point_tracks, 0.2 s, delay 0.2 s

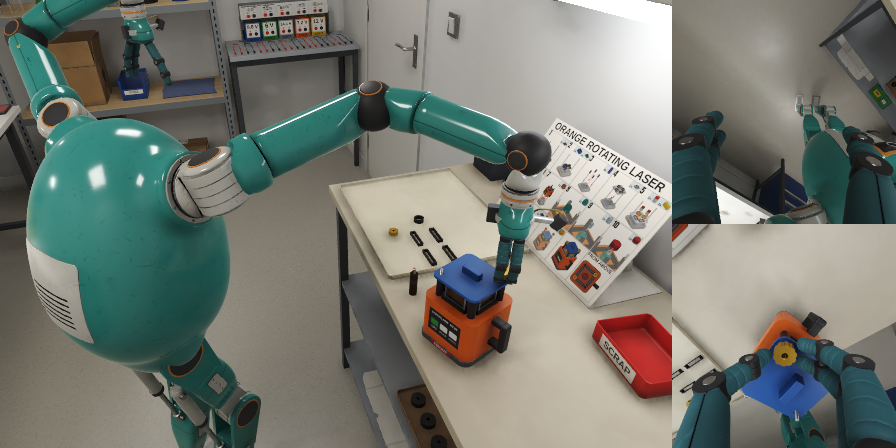R 313 83 918, 3 83 55, -27 54 -80, 28, tips 0 -23 145, 12 22 146, -12 22 146. L -497 -394 1314, 3 83 55, 82 29 -49, 126, tips 0 75 145, 12 -74 147, -12 -74 147. Base. Camera 772, -3 -83 -55
0: (514.1, 213.0, 0.852)
1: (503.3, 260.0, 0.937)
2: (503.4, 275.6, 0.899)
3: (0.000, -0.023, 0.145)
4: (0.012, 0.022, 0.146)
5: (-0.012, 0.022, 0.146)
10: (136.7, 27.4, 1.248)
11: (166.1, 78.9, 1.278)
12: (131.3, 70.9, 1.350)
13: (0.000, 0.075, 0.145)
14: (0.012, -0.074, 0.147)
15: (-0.012, -0.074, 0.147)
base: (0.000, 0.000, 0.000)

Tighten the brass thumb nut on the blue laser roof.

0: (513.4, 213.1, 0.851)
1: (495.3, 262.3, 0.932)
2: (510.9, 273.5, 0.903)
3: (0.000, -0.017, 0.145)
4: (0.012, 0.018, 0.146)
5: (-0.012, 0.017, 0.146)
